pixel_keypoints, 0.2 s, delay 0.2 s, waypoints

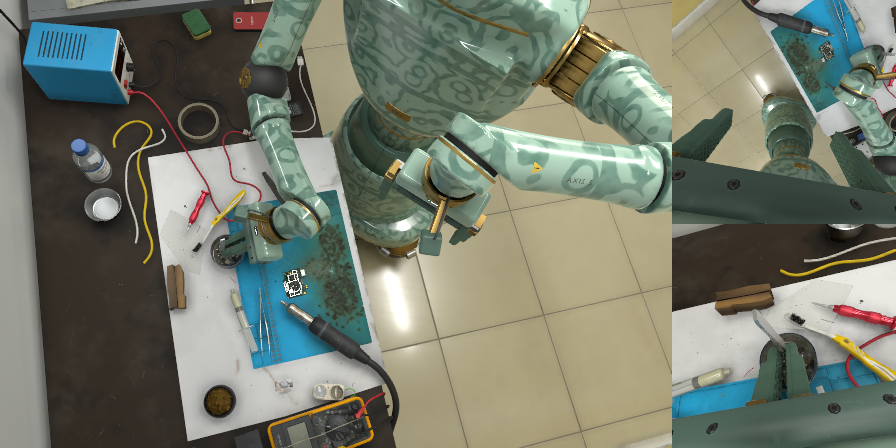R -217 49 1099, -77 32 54, -22 -94 25, 7. L 122 -15 783, -11 29 95, -84 -54 7, 110. Camera 1129, 11 -29 -95

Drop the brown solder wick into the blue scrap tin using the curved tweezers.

R434508508393544508392529507 L608439500545447500622520500
